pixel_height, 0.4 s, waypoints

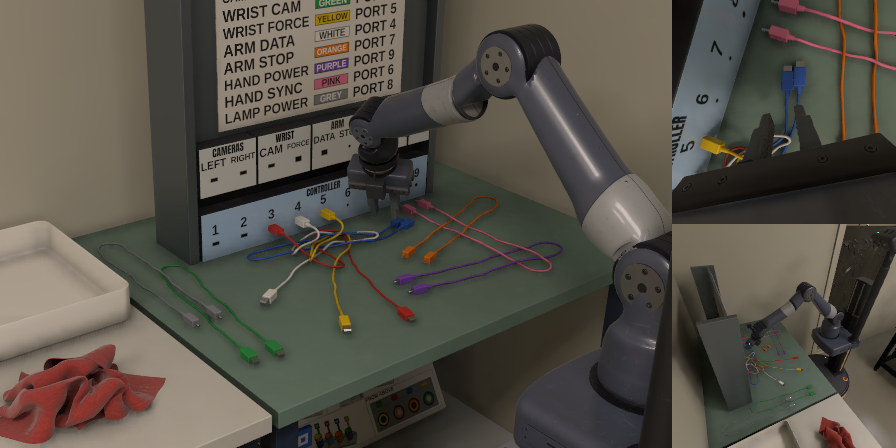R 108 743 1747, 13 90 42, 96 -1 -29, 28. Base. Camera 795, 1 40 91, 100 -2 0

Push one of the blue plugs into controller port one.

R391202056496531502500 B500500500
